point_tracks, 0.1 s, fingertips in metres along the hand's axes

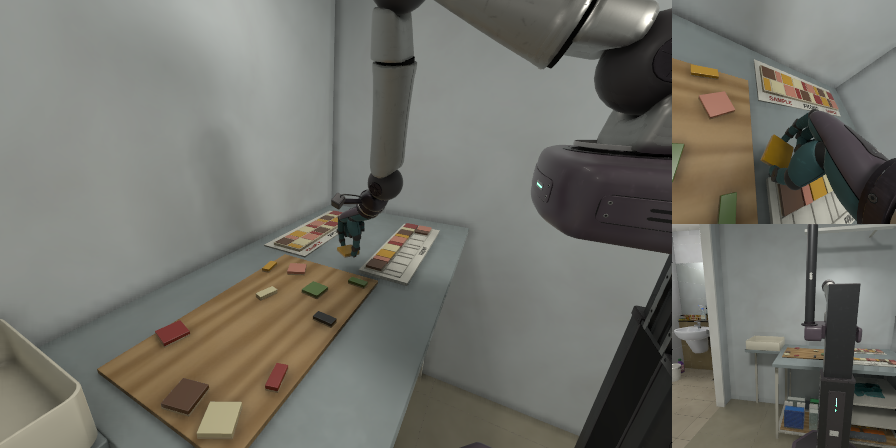R 33 64 817, -4 93 38, -47 -35 81, 26, tips 15 17 124, 15 73 125, 7 44 65, -10 40 58, -21 40 53. Base. Camera 1212, 2 -94 -35
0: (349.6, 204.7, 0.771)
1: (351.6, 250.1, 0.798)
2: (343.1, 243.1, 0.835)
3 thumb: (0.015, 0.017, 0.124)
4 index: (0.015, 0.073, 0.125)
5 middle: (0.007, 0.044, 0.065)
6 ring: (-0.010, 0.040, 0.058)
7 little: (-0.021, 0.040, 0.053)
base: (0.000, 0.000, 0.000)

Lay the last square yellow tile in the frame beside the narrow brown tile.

0: (368.6, 197.7, 0.807)
1: (368.0, 239.9, 0.842)
2: (360.9, 235.7, 0.866)
3 thumb: (0.016, 0.030, 0.122)
4 index: (0.016, 0.062, 0.123)
5 middle: (0.007, 0.044, 0.063)
6 ring: (-0.010, 0.041, 0.058)
7 little: (-0.021, 0.041, 0.052)
